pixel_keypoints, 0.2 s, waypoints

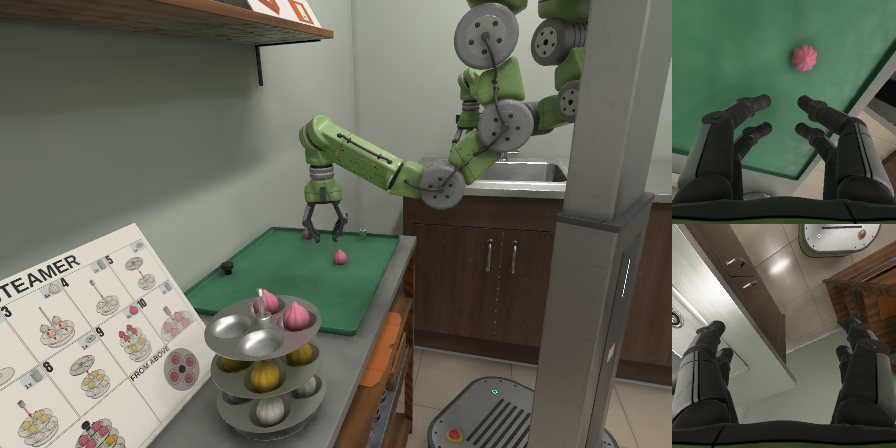R 476 -253 1468, 6 94 33, -73 27 -63, 126, tips 18 -74 147, 18 74 147, -18 74 147, -18 -74 147. L -26 27 1051, 6 94 34, 100 -6 0, 29, tips 18 22 147, 18 -23 147, -18 -22 146, -18 22 147. Base. Camera 490, -5 -94 -33

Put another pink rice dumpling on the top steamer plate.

R633343500642389500620399500i500500500m500500500r500500500 L488446502502512501480514503t500501500i500500500m500499500r500501500
